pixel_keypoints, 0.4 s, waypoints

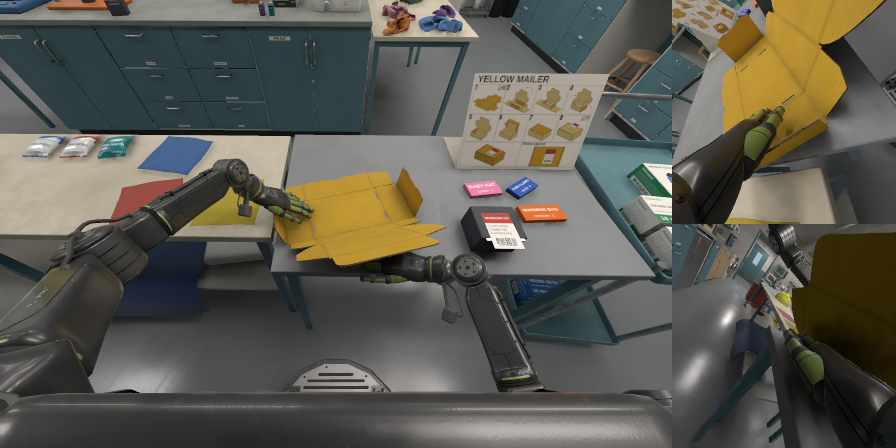R 106 143 661, -42 42 80, -85 -49 -18, 30, tips 55 104 74, 26 144 97, 4 153 102, -17 144 98, -40 122 86. L -180 -4 774, -17 62 77, -94 14 -32, 32, tips 55 -104 75, 27 -144 96, 5 -158 97, -18 -146 97, -40 -122 85. Base. Head 0 54. Camera 1429, 0 -59 -81

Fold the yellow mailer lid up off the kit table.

R539517467533558469513543484t500500500i500500500m500500500r500501499l500500500 L442460516434502511445500507t500500500i500500500m496518518r500501501l500500500 B500500500
